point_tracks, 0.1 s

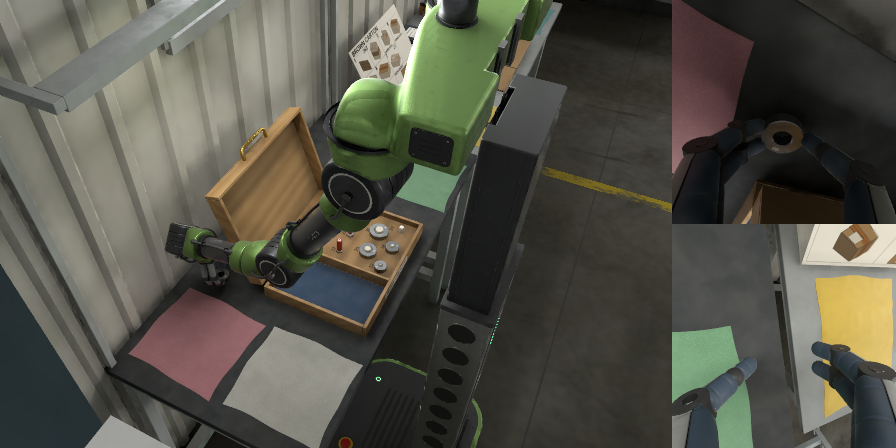R 283 -358 2096, -2 37 93, 45 -83 34, 59, tips 0 -39 145, 12 38 147, -12 38 147. L -327 138 1690, 21 68 71, 13 -73 67, 38, tips 0 27 145, 12 -28 146, -12 -27 147. Base. Camera 1357, 0 -69 -73
0: (421.0, 101.8, 1.985)
1: (411.1, 129.6, 2.083)
2: (420.3, 112.2, 2.110)
3: (0.000, -0.039, 0.145)
4: (0.012, 0.038, 0.147)
5: (-0.012, 0.038, 0.147)
10: (203.9, 244.0, 1.606)
11: (222.0, 263.7, 1.710)
12: (216.7, 279.8, 1.671)
13: (0.000, 0.027, 0.145)
14: (0.012, -0.028, 0.146)
15: (-0.012, -0.027, 0.147)
base: (0.000, 0.000, 0.000)

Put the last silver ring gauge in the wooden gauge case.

0: (421.0, 101.8, 1.985)
1: (411.1, 129.6, 2.083)
2: (420.3, 112.1, 2.110)
10: (196.1, 251.2, 1.579)
11: (214.2, 272.9, 1.678)
12: (210.1, 285.2, 1.649)
13: (0.000, 0.015, 0.141)
14: (0.012, -0.018, 0.144)
15: (-0.012, -0.015, 0.144)
